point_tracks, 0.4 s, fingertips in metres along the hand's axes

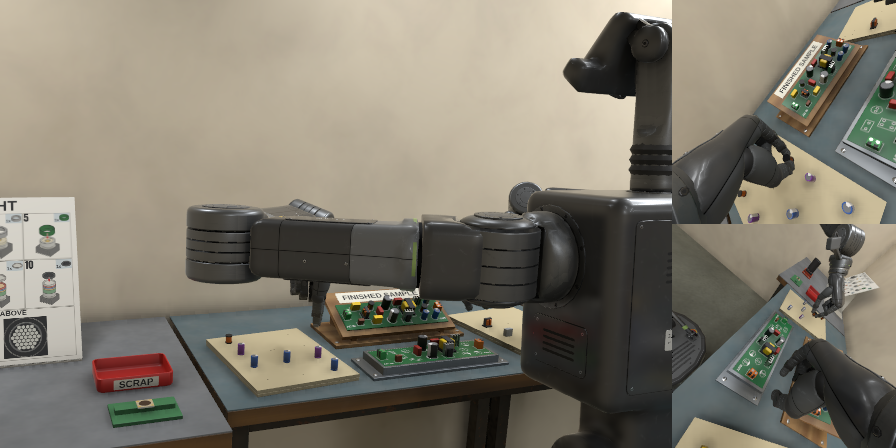R 275 155 1418, -7 98 19, -90 2 -43, 12, tips 15 27 123, 16 66 125, 7 44 74, -10 40 65, -21 39 59. L -34 170 1334, -4 98 21, -5 21 -98, 0, tips 15 -36 124, 16 -56 125, 6 -45 63, -10 -43 56, -22 -42 51. Camera 1301, 6 -98 -19
0: (482.7, 242.4, 1.396)
1: (483.1, 302.0, 1.425)
2: (469.5, 303.1, 1.411)
3 thumb: (0.015, 0.027, 0.123)
4 index: (0.016, 0.066, 0.125)
5 middle: (0.007, 0.044, 0.074)
6 ring: (-0.010, 0.040, 0.065)
7 little: (-0.021, 0.039, 0.059)
10: (318.7, 252.6, 1.308)
11: (316.0, 318.0, 1.324)
12: (316.9, 314.3, 1.343)
13 thumb: (0.015, -0.036, 0.124)
14 index: (0.016, -0.056, 0.125)
15 middle: (0.006, -0.045, 0.063)
16 ring: (-0.010, -0.043, 0.056)
17 little: (-0.022, -0.042, 0.051)

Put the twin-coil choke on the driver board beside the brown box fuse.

0: (491.8, 239.4, 1.471)
1: (492.6, 295.9, 1.502)
2: (479.3, 297.4, 1.485)
3 thumb: (0.015, 0.026, 0.124)
4 index: (0.015, 0.068, 0.126)
6 ring: (-0.010, 0.040, 0.066)
10: (378.1, 256.2, 1.299)
11: (375.4, 321.9, 1.316)
12: (375.7, 318.1, 1.335)
13 thumb: (0.017, -0.051, 0.119)
14 index: (0.019, -0.040, 0.119)
16 ring: (-0.011, -0.043, 0.055)
